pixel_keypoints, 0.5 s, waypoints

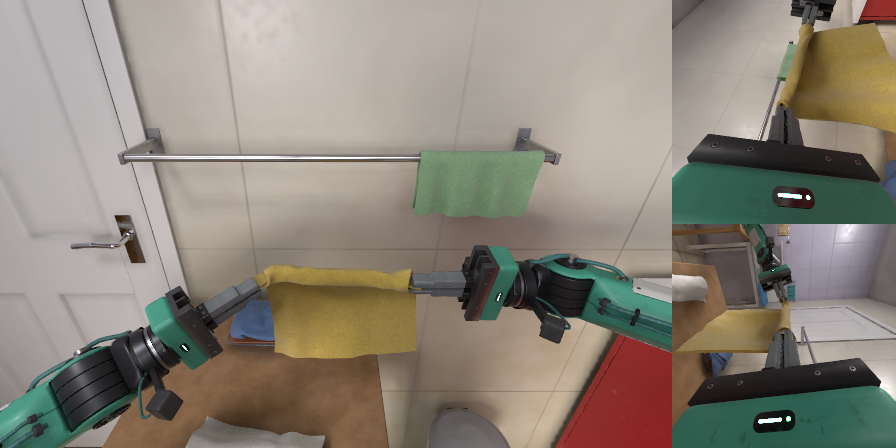R 123 88 482, -100 -1 1, 0 -81 -59, 2. L -123 95 474, 79 -49 37, 13 72 68, 2. Base. Head 0 28. Camera 1459, 0 -88 -47

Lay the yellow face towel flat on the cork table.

R663588501581590501584582499 L331663518415599501412592502 B500500500 E500501
